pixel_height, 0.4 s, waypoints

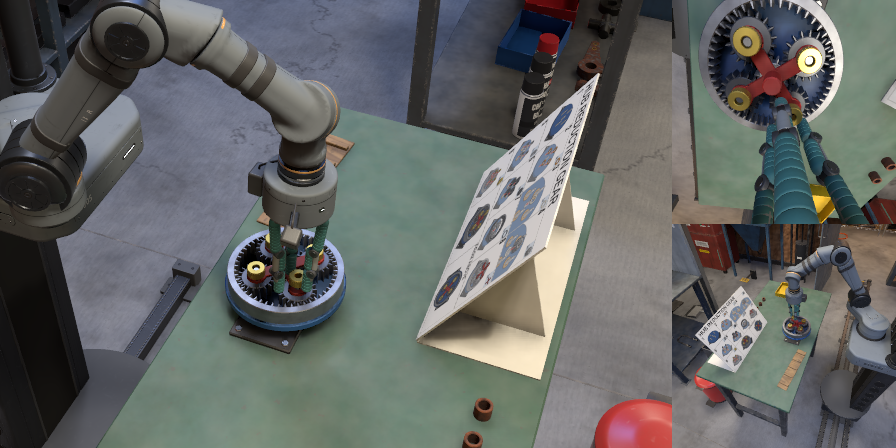R -30 1034 954, -6 100 -5, 79 7 61, 31. Base. Camera 1135, 2 70 72, 100 -3 0

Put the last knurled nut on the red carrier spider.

R291278097500500500488 B500500500
